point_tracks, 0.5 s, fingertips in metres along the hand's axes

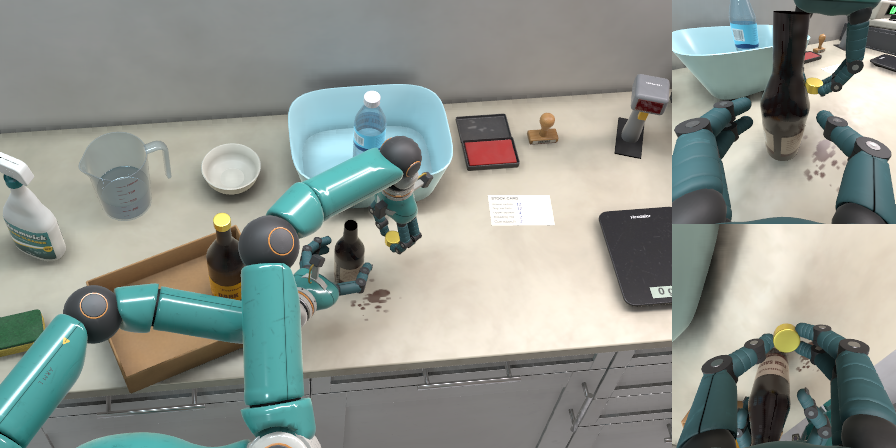R 104 22 1881, -2 58 82, 67 61 -42, 20, tips 0 -18 145, 12 20 146, -12 19 146. L 15 62 1844, 49 -48 73, 85 44 -29, 72, tips 0 46 146, 12 -44 147, -12 -44 147. Camera 1630, 2 -58 -82
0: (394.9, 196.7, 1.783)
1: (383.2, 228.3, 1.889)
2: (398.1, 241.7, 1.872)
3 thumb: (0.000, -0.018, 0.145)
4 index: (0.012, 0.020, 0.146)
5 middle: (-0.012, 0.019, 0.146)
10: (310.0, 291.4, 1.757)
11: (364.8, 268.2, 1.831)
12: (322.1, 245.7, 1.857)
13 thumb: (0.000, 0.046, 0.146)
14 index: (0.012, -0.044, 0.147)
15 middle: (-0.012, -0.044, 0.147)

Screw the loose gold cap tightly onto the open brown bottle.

0: (391.5, 179.6, 1.731)
1: (381.0, 217.1, 1.832)
2: (393.5, 222.4, 1.826)
3 thumb: (0.000, -0.007, 0.141)
4 index: (0.012, 0.010, 0.143)
5 middle: (-0.012, 0.010, 0.143)
10: (313.4, 288.5, 1.765)
11: (363.9, 263.5, 1.841)
12: (329.1, 245.2, 1.863)
13 thumb: (0.000, 0.036, 0.145)
14 index: (0.012, -0.035, 0.147)
15 middle: (-0.012, -0.035, 0.147)
